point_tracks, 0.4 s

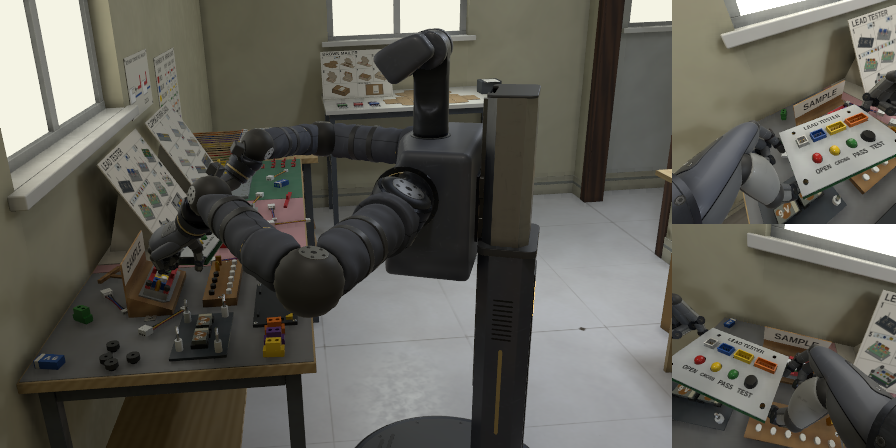R -279 20 1419, 0 100 -7, -99 1 10, 30, tips 15 16 124, 15 78 125, 6 43 75, -10 40 66, -22 39 60. L -297 81 1257, 9 70 71, 99 0 -12, 30, tips 15 -16 124, 15 -77 125, 6 -44 74, -10 -40 66, -22 -39 60. Base. Camera 659, -4 -94 -35
0: (207.8, 177.5, 1.428)
1: (218.2, 232.0, 1.417)
2: (195.9, 232.2, 1.422)
3: (0.015, 0.016, 0.124)
4: (0.015, 0.078, 0.125)
5: (0.006, 0.043, 0.075)
6: (-0.010, 0.040, 0.066)
7: (-0.022, 0.039, 0.060)
10: (164.1, 221.1, 1.172)
11: (193.5, 264.9, 1.254)
12: (168.7, 264.7, 1.260)
13: (0.015, -0.016, 0.124)
14: (0.015, -0.077, 0.125)
15: (0.006, -0.044, 0.074)
16: (-0.010, -0.040, 0.066)
17: (-0.022, -0.039, 0.060)
base: (0.000, 0.000, 0.000)

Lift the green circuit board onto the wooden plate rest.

0: (208.0, 177.3, 1.426)
1: (218.5, 232.0, 1.414)
2: (195.9, 232.1, 1.419)
3: (0.018, 0.016, 0.125)
4: (0.016, 0.078, 0.125)
5: (0.006, 0.043, 0.074)
6: (-0.010, 0.040, 0.065)
7: (-0.021, 0.038, 0.060)
10: (164.8, 220.1, 1.174)
11: (194.5, 263.9, 1.255)
12: (169.0, 263.6, 1.262)
13: (0.018, -0.015, 0.125)
14: (0.016, -0.078, 0.125)
15: (0.006, -0.044, 0.075)
16: (-0.010, -0.040, 0.067)
17: (-0.021, -0.039, 0.060)
base: (0.000, 0.000, -0.045)
